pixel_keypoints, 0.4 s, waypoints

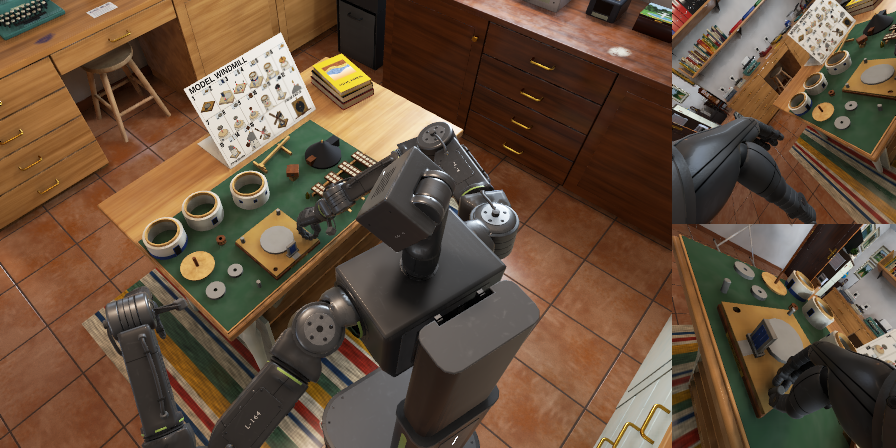R -77 34 1458, 6 60 80, -97 -15 19, 9, tips 13 27 104, 20 48 105, 6 49 106, -8 35 49, -18 34 44. L -382 193 1031, 3 61 79, 51 67 -53, 81, tips 13 10 103, 18 -89 104, 3 -90 105, -11 -90 102, -24 -88 86. Base. Camera 1226, -3 -60 -80

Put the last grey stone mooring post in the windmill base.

R469478500480517499467514501t500496500i500508500m500507500r500500502l501498503 L299592500327663500312608500 B500500499
